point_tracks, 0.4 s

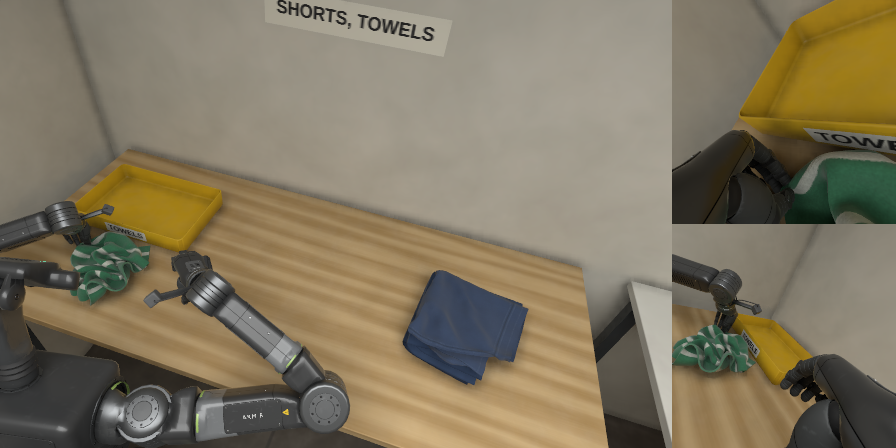R -365 140 1016, -39 49 78, -33 -86 38, 69, tips 15 4 125, 21 89 125, 4 89 125, -13 89 122, -27 90 109. L -751 55 1306, -8 72 69, 50 63 -60, 0, tips 14 -44 121, 18 -58 124, 3 -59 124, -13 -55 122, -28 -57 109. Base. Camera 1010, 8 -72 -69
0: (186.6, 260.7, 0.923)
1: (184.2, 299.8, 1.000)
2: (176.8, 265.1, 1.033)
3: (0.015, 0.004, 0.125)
4: (0.021, 0.089, 0.125)
5: (0.004, 0.089, 0.125)
6: (-0.013, 0.089, 0.122)
7: (-0.027, 0.090, 0.109)
10: (73.9, 211.8, 1.223)
11: (87.9, 243.2, 1.300)
12: (86.8, 238.9, 1.312)
13: (0.014, -0.044, 0.121)
14: (0.018, -0.058, 0.124)
15: (0.003, -0.059, 0.124)
16: (-0.013, -0.055, 0.122)
17: (-0.028, -0.057, 0.109)
base: (0.000, 0.000, 0.000)

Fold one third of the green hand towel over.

0: (186.5, 260.7, 0.923)
1: (184.2, 299.8, 1.000)
2: (176.8, 265.0, 1.033)
6: (-0.013, 0.090, 0.122)
7: (-0.027, 0.091, 0.109)
10: (72.3, 208.8, 1.214)
11: (86.4, 240.7, 1.290)
12: (85.3, 236.4, 1.302)
13: (0.020, -0.072, 0.105)
14: (0.020, -0.037, 0.115)
15: (0.005, -0.050, 0.120)
16: (-0.013, -0.054, 0.122)
17: (-0.027, -0.056, 0.109)
